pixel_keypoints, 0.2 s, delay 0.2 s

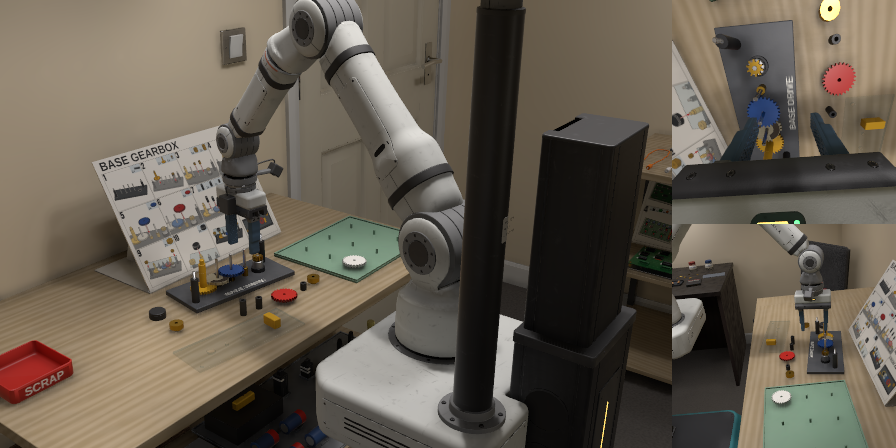R -194 40 1619, 0 93 37, 69 27 -67, 63. Base. Camera 1511, 0 -93 -37

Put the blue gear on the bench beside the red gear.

R390448513 B500500500
